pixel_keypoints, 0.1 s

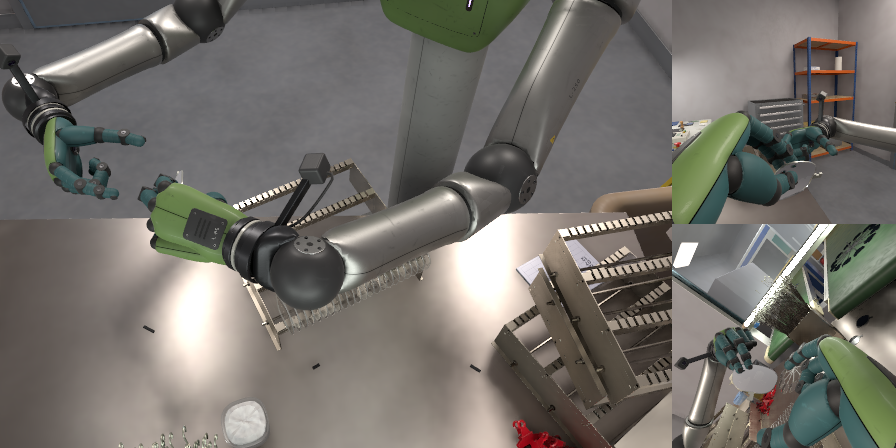R -289 -78 711, 98 17 -8, -18 83 -53, 52, tips 15 1 124, 15 92 125, 6 44 74, -10 40 66, -21 39 59. L -194 -37 643, -43 -22 87, 83 27 48, 1, tips 15 -38 124, 23 -54 125, 6 -55 125, -10 -43 56, -22 -42 51. Camera 840, 0 -57 -82

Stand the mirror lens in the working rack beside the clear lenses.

R205351545292354531265417538t500500500m500500499r500500500l500500500 L370461513357460513343454518t502481493i498509497m500510495r500500500l501501500
